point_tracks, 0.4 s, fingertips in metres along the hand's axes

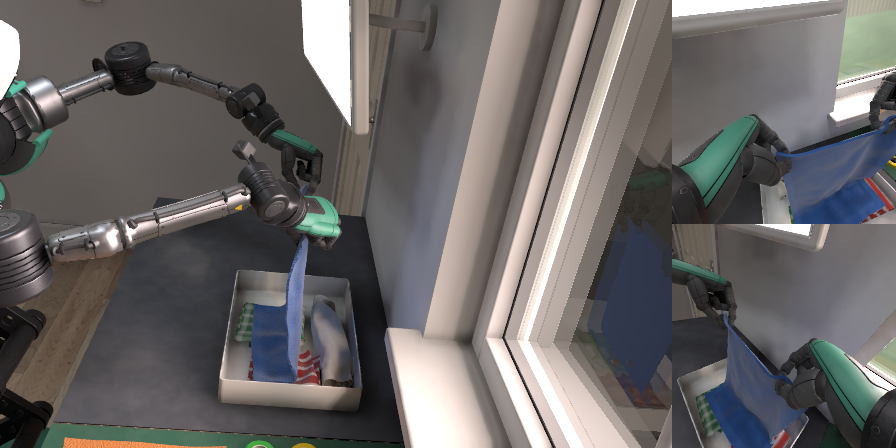R -52 29 1102, -18 60 78, 86 -29 42, 0, tips 15 40 123, 19 55 124, 7 45 63, -10 43 56, -22 42 51. L -60 -56 1267, 6 100 -5, -100 6 -3, 0, tips 11 -39 123, 17 -52 124, 7 -45 63, -10 -43 56, -22 -42 51. Base. Camera 808, 13 -89 -44
0: (314.9, 195.2, 1.008)
1: (298.6, 242.2, 1.097)
2: (309.1, 238.6, 1.106)
3 thumb: (0.015, 0.040, 0.123)
4 index: (0.019, 0.055, 0.124)
5 middle: (0.007, 0.045, 0.063)
6 ring: (-0.010, 0.043, 0.056)
7 little: (-0.022, 0.042, 0.051)
10: (299.9, 132.9, 1.273)
11: (298.6, 194.5, 1.267)
12: (308.9, 193.9, 1.267)
13 thumb: (0.011, -0.039, 0.123)
14 index: (0.017, -0.052, 0.124)
15 middle: (0.007, -0.045, 0.063)
16 ring: (-0.010, -0.043, 0.056)
17 little: (-0.022, -0.042, 0.051)
base: (0.000, 0.000, 0.000)

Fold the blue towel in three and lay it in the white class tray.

0: (328.0, 207.4, 1.019)
1: (310.1, 253.0, 1.107)
2: (320.3, 249.1, 1.116)
3 thumb: (0.017, 0.058, 0.115)
4 index: (0.020, 0.040, 0.117)
5 middle: (0.007, 0.044, 0.063)
10: (306.9, 142.8, 1.283)
11: (306.2, 204.0, 1.276)
12: (316.5, 203.3, 1.277)
13 thumb: (0.018, -0.059, 0.115)
14 index: (0.020, -0.034, 0.115)
17 little: (-0.021, -0.041, 0.051)
